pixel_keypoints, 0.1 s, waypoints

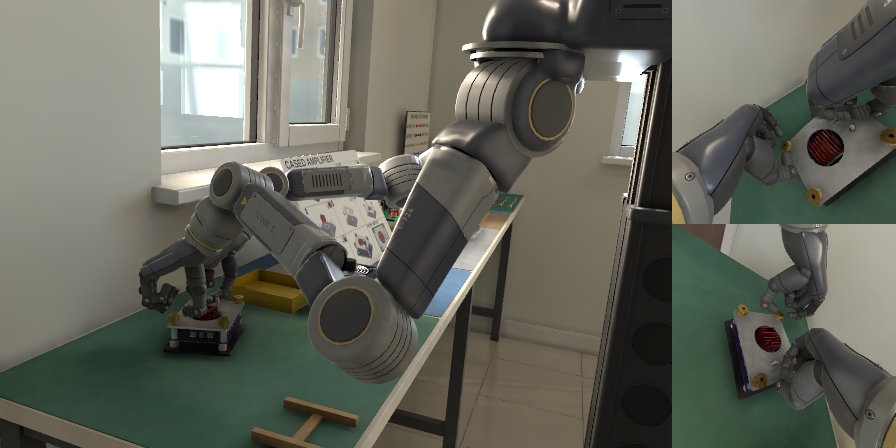R -218 140 963, -12 98 13, -69 1 -73, 0, tips 17 40 104, 20 51 106, 7 45 63, -10 43 56, -22 42 51. L -247 142 860, -5 98 20, 97 9 -22, 14, tips 17 -26 106, 17 -67 108, 7 -44 74, -10 -40 66, -22 -39 59. Base. Camera 386, 5 -98 -21

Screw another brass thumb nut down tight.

R379530503378630504368633504t501506499i501494498m500500500r500500501l500500500 L337524500350640500327635501t500501500i500501500m500499500r500500500l500499500 B500500500
